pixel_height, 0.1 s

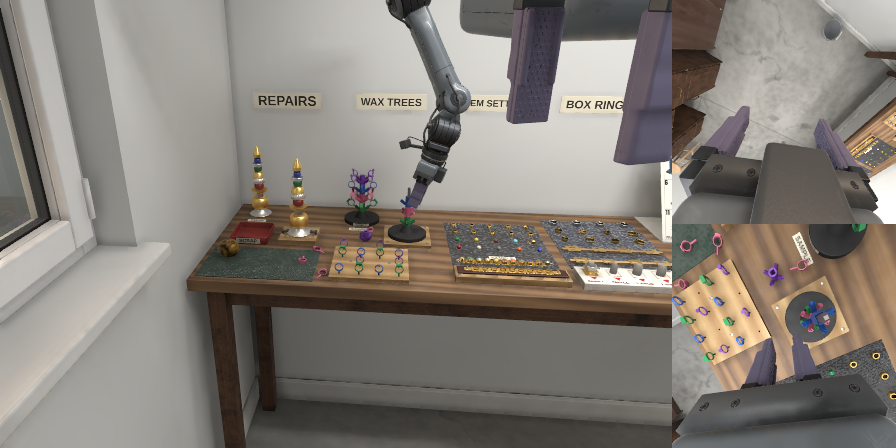R 215 502 1326, -30 95 7, 39 6 92, 26. L 148 66 314, 0 100 0, -25 0 97, 94. Base. Camera 628, 0 39 92, 100 1 0

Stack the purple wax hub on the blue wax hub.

R398206112496517492500 L578119562 B500500500
